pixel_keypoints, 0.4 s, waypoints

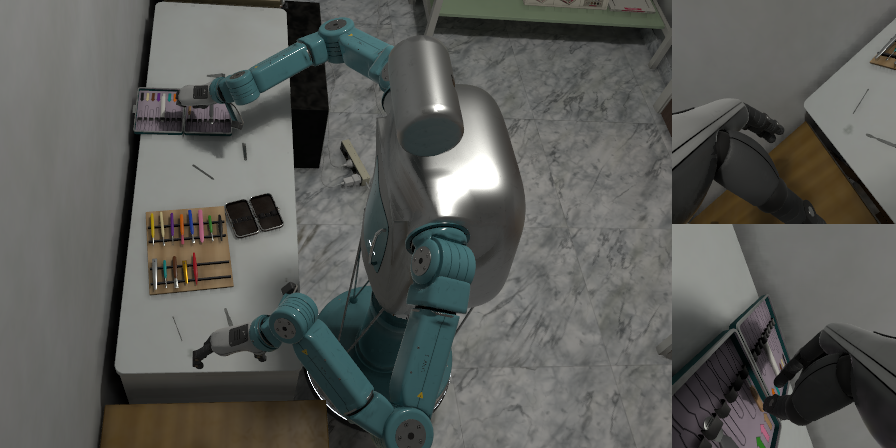R -389 -317 1852, -32 4 95, -95 -7 -31, 5, tips 15 32 125, 16 61 126, 7 44 74. L -201 258 1341, -13 56 82, 99 0 15, 96, tips 15 12 123, 21 -106 124, 4 -106 125. Base. Camera 1598, 13 -56 -82

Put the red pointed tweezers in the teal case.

R359318466361339469347337468t500500500i500500500m500500500 L396657500 B500500500
